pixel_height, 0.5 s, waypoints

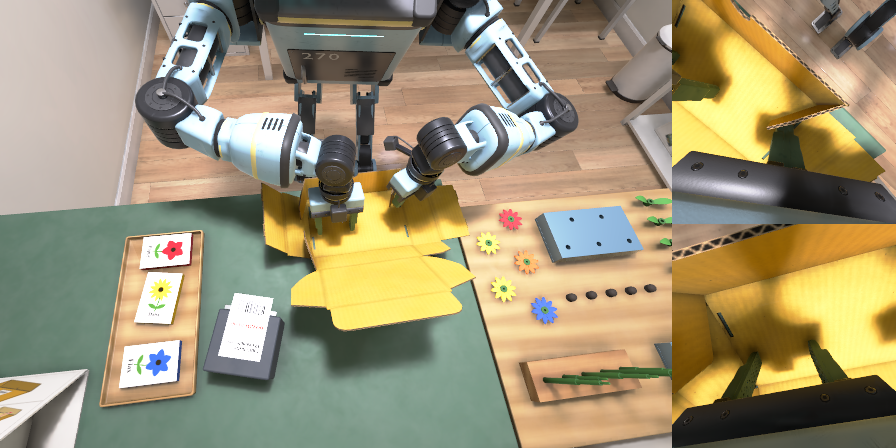R 24 691 304, 3 98 -20, 99 0 15, 66. L 172 669 363, -17 99 -3, 80 15 58, 0. Base. Camera 707, 3 91 41, 100 -4 0

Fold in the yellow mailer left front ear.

R334229000501500500500 L399201037500498500501 B500500500
